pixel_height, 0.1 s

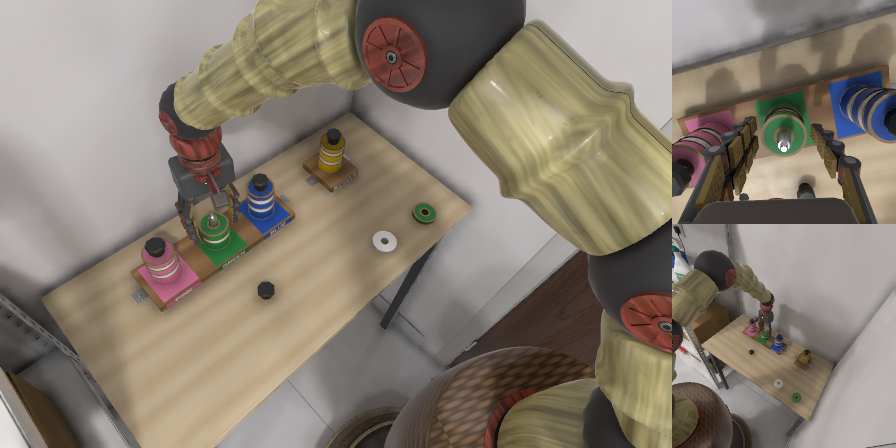R -153 712 468, 0 100 -1, 84 0 54, 68. Base. Camera 793, 10 82 56, 99 -12 0

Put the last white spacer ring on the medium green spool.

R213221087 B500500500
